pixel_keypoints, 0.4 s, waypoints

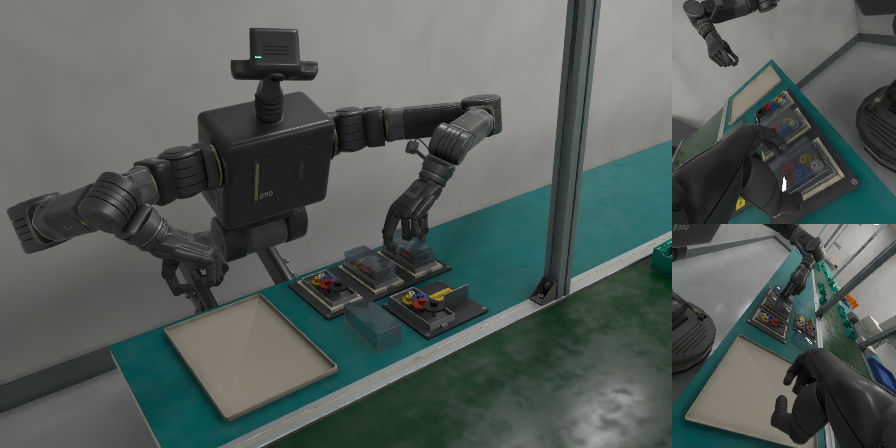R -228 115 1051, 7 90 43, 92 -22 32, 7, tips 18 31 107, 18 63 108, 6 43 74, -10 40 66, -21 39 60. L 151 38 1318, 7 90 42, 84 -29 46, 61, tips 15 -9 124, 24 -85 125, 6 -85 125, -10 -41 66, -21 -39 60. Base. Camera 661, -7 -90 -43

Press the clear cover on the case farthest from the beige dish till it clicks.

R352505500355604499373597501t500500500i500499500m500500500r500500500l500500500 L568450501584521500556536503t500497500i500503500m500503500r500500500l500500500 B500500500
